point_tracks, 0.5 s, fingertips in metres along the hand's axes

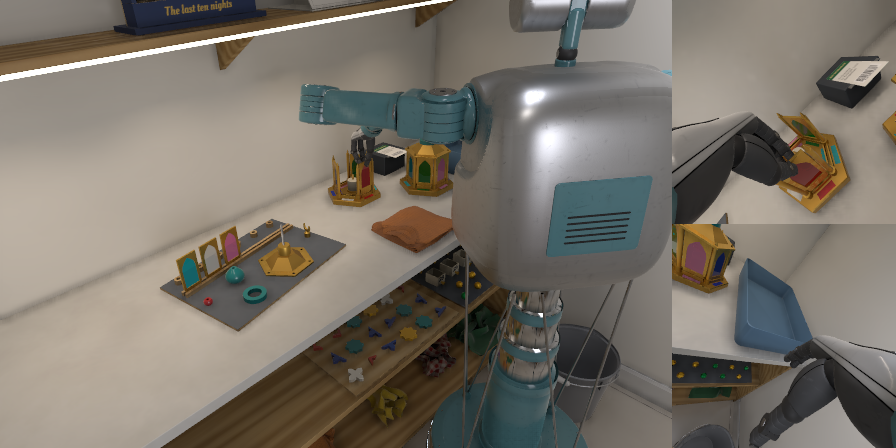R 694 -183 1432, 6 87 50, -8 -49 87, 96, tips 15 -12 123, 21 106 124, 4 106 125. L 91 -201 1532, 9 84 54, 60 38 -70, 0, tips 15 -38 124, 21 -54 125, 4 -53 125. Base. Camera 733, -6 -87 -50
0: (574.9, 123.0, 1.372)
1: (577.2, 169.6, 1.381)
2: (557.8, 154.8, 1.482)
3 thumb: (0.015, -0.012, 0.123)
4 index: (0.021, 0.106, 0.124)
5 middle: (0.004, 0.106, 0.125)
10: (361.4, 124.7, 1.468)
11: (365.6, 161.3, 1.525)
12: (361.6, 159.4, 1.539)
13 thumb: (0.015, -0.038, 0.124)
14 index: (0.021, -0.054, 0.125)
15 middle: (0.004, -0.053, 0.125)
base: (0.000, 0.000, 0.000)

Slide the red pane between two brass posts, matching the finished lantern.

10: (361.7, 126.5, 1.472)
11: (365.9, 162.9, 1.529)
12: (361.9, 161.0, 1.543)
13 thumb: (0.013, -0.048, 0.120)
14 index: (0.021, -0.049, 0.123)
15 middle: (0.005, -0.048, 0.123)
